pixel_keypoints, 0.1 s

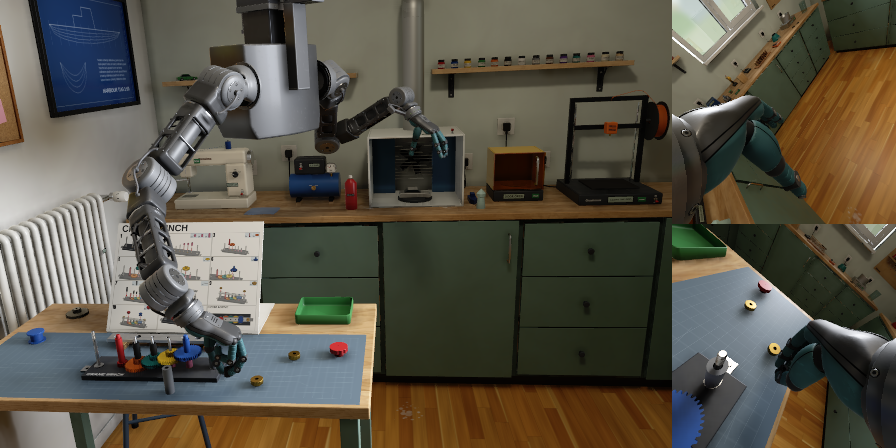R -234 307 1156, 4 96 28, 100 -4 -1, 5, tips 16 38 124, 23 57 125, 6 59 125, -10 41 59. L 318 -248 1907, 5 96 28, -81 -13 57, 96, tips 15 12 123, 21 -106 124, 4 -106 125, -13 -107 122. Base. Camera 660, -5 -96 -28

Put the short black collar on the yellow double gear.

R375606500376684499385682501t501513495i499493497m499493497r500500498 L589343500
